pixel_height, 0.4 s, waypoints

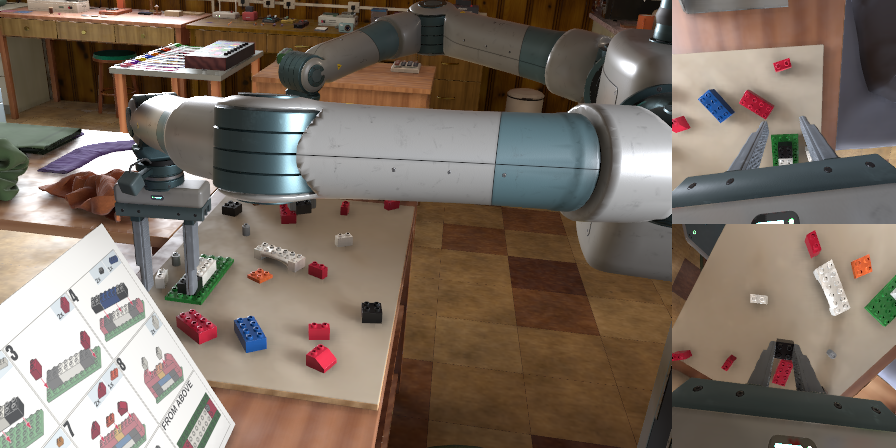R -51 503 1237, 1 100 0, -95 1 -33, 30. L -239 509 902, 0 100 0, -100 0 9, 58. Base. Camera 580, 1 41 91, 100 -3 0

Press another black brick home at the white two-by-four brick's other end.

R243218084500540501470 L138327057500483500500 B500500500
